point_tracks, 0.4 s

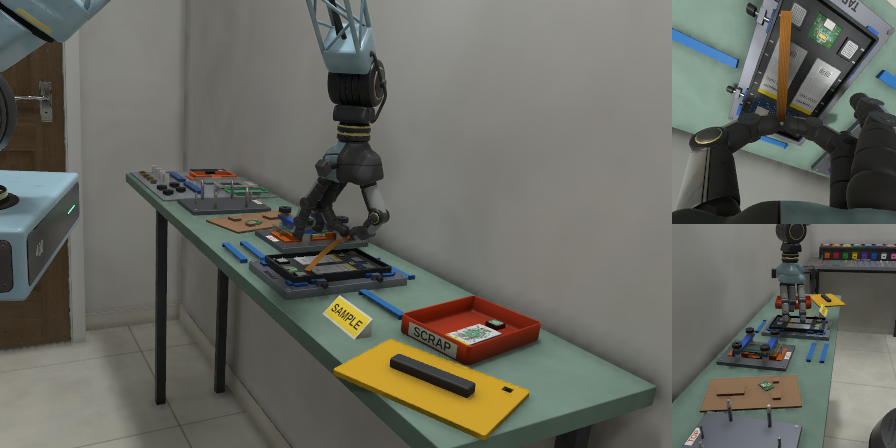R 22 22 1119, -5 96 26, -79 -19 58, 3, tips 0 -17 159, 30 94 176, 0 9 160, -30 95 176. Camera 360, 8 -97 -23
0: (350.7, 170.7, 1.088)
1: (352.2, 236.1, 1.112)
2: (342.0, 233.5, 1.126)
3: (0.000, -0.017, 0.159)
4: (0.030, 0.094, 0.176)
5: (0.000, 0.009, 0.160)
6: (-0.030, 0.095, 0.176)

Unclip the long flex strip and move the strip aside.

0: (353.7, 169.9, 1.092)
1: (356.7, 234.7, 1.118)
2: (350.0, 232.2, 1.134)
3: (0.000, -0.011, 0.155)
4: (0.030, 0.095, 0.176)
5: (0.000, 0.003, 0.157)
6: (-0.030, 0.094, 0.176)
